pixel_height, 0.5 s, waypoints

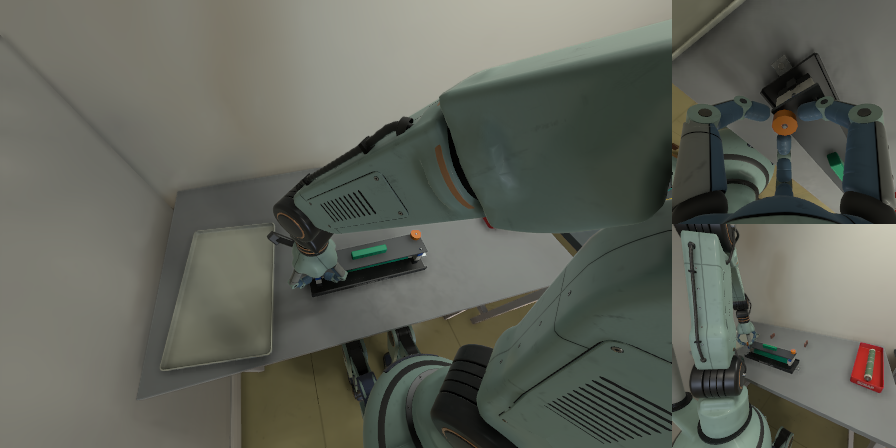R -44 512 201, -1 100 0, 77 1 64, 34, tips 0 -25 132, 22 12 133, -22 13 133. Base. Head -14 56. Camera 591, 0 83 56, 100 0 0

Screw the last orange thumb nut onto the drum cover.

R315262139500500500546t500478514i519511513m480511513 B500500500
